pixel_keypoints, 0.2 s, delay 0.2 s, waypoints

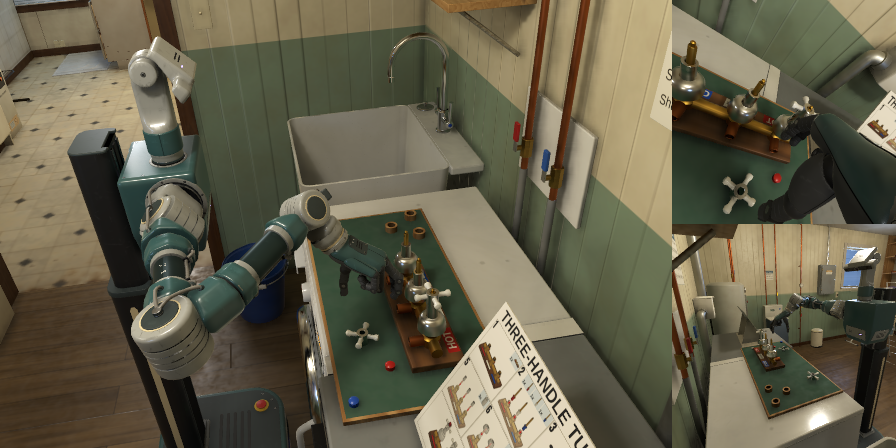R 66 131 1146, 9 83 55, 99 -1 -14, 84, tips 15 -3 125, 24 96 125, 6 96 125, -10 40 66, -22 39 60. Base. Camera 903, -6 -83 -55

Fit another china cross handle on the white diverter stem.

R521569541499633544551641534t500500500i500500500m500500500r500500500l500500500 B500500500
